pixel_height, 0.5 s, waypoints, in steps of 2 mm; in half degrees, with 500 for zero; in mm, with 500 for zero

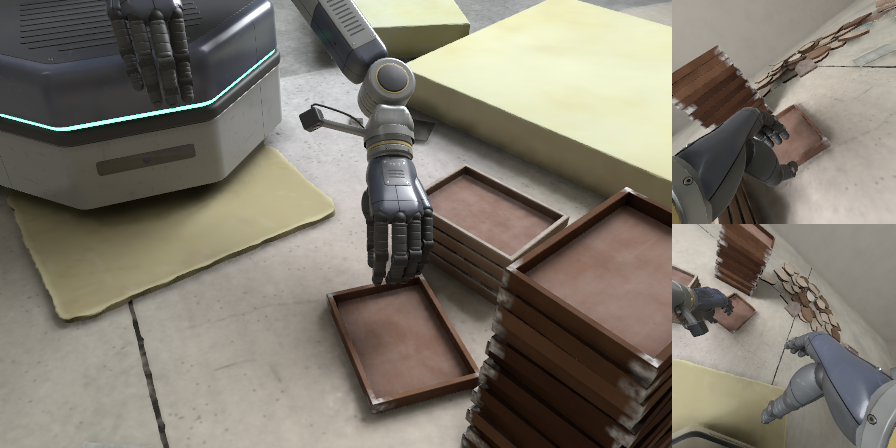R -194 332 699, 0 100 0, 36 0 -93, 96, tips 15 -12 123, 21 106 124, 4 106 125, -13 107 122, -28 104 102. L 50 559 607, -9 94 -33, -17 31 94, 37, tips 15 -21 124, 21 -72 125, 4 -72 125, -12 -73 122, -27 -75 109. Camera 608, 0 63 78, 100 1 0

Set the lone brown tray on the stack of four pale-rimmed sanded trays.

R171070138500500500500 L376277015501500499489t500494500i500505500m500509500r500509500l500509500
